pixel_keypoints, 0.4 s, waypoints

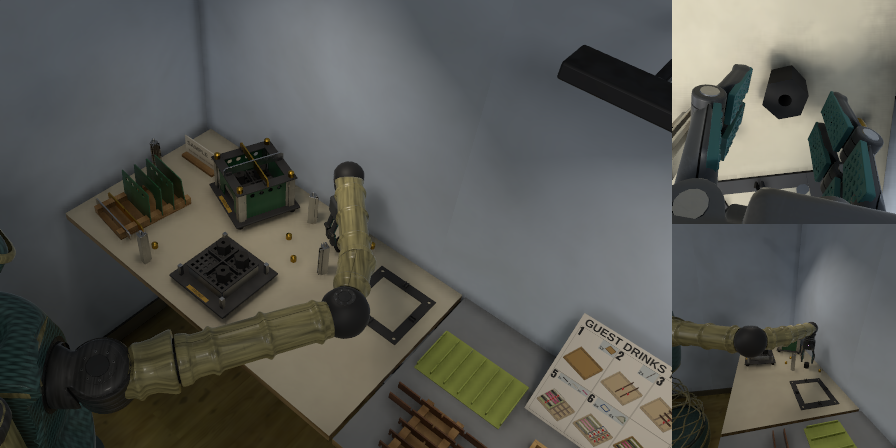R 18 30 2039, -8 69 72, 93 -22 31, 60. Base. Camera 2332, 8 -69 -72

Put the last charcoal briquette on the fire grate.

R508481510493527509517518510 B500500500
